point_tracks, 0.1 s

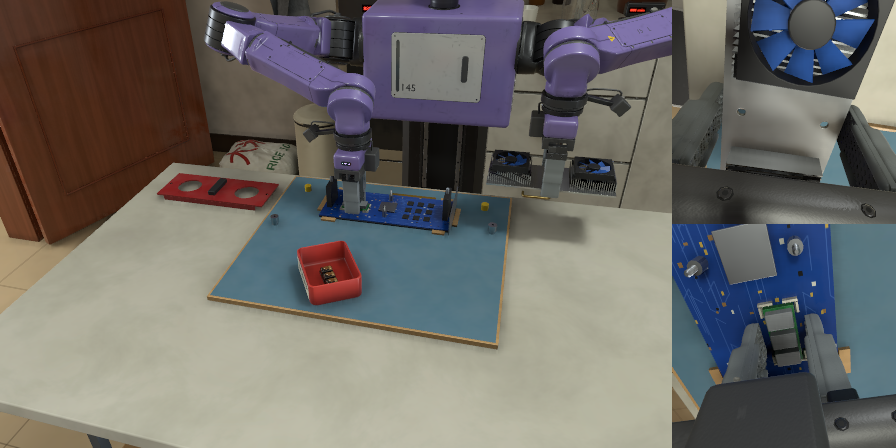R 38 -43 1133, 5 84 55, -30 54 -79, 33. L 373 -82 1009, 5 84 54, -30 53 -79, 86. Base. Camera 610, -5 -84 -54
0: (352.2, 144.8, 1.067)
1: (357.9, 194.0, 1.154)
2: (350.6, 207.7, 1.112)
10: (560.7, 110.7, 0.944)
11: (549.2, 190.6, 0.968)
12: (549.6, 162.1, 1.051)
base: (0.000, 0.000, 0.000)

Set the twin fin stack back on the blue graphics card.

0: (352.2, 144.3, 1.068)
1: (357.9, 193.6, 1.154)
2: (350.6, 207.2, 1.112)
10: (531.7, 102.9, 0.950)
11: (521.3, 181.1, 0.977)
12: (523.6, 156.1, 1.053)
